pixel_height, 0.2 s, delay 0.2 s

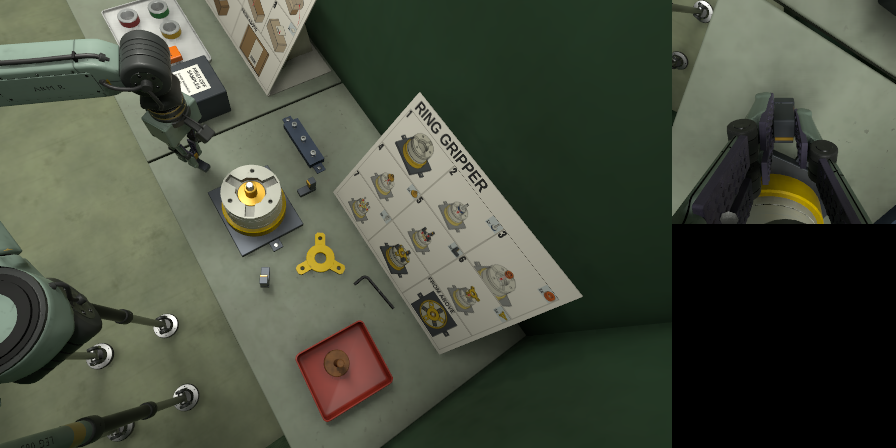R -234 688 408, 0 100 0, 49 0 87, 15. Base. Camera 760, 10 93 35, 99 -11 0

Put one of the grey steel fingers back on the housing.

R187136148500500500485 B500500500
